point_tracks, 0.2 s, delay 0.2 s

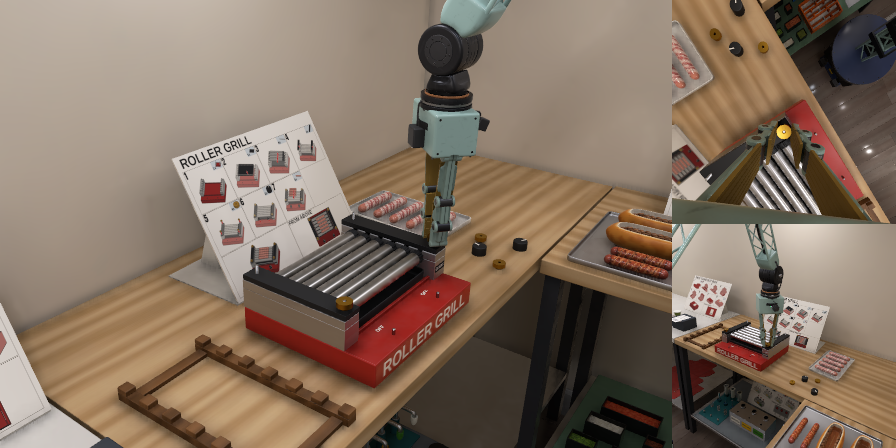R 187 11 1272, -2 91 42, 22 41 -88, 27. Base. Camera 688, 1 -91 -42
0: (439.3, 169.0, 1.221)
1: (430.0, 223.7, 1.292)
2: (438.5, 234.1, 1.251)
base: (0.000, 0.000, 0.000)

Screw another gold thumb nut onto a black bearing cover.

0: (439.4, 169.0, 1.221)
1: (438.0, 222.5, 1.298)
2: (430.1, 235.4, 1.246)
